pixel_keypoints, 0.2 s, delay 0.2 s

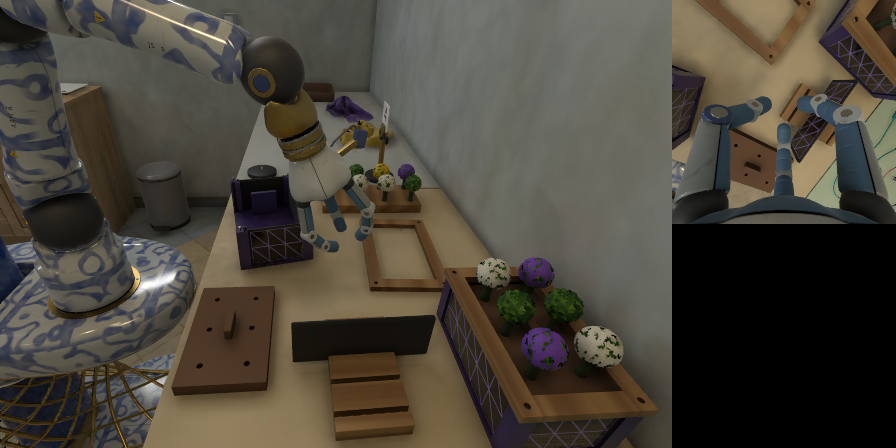R 12 15 549, 34 75 57, 20 53 -82, 34, tips 0 -25 146, 22 13 146, -21 12 146. Base. Camera 1269, 4 -84 -54

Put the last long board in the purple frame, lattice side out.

R527468360553550380564591359t500500500i500500500m500500500 B500500500
